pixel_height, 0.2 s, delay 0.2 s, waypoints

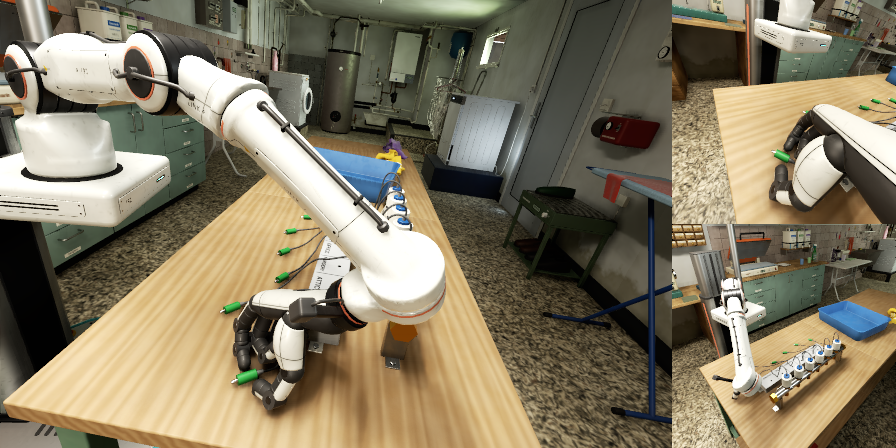R -75 423 335, -31 92 -24, -61 0 79, 15, tips 24 41 154, 25 92 156, 9 61 105, -14 57 94, -30 56 85. Base. Camera 421, 5 42 91, 99 -12 0

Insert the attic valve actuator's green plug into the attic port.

R249381000500498500496t500504501i500496501m499500500r500500500l501500500 B500500500
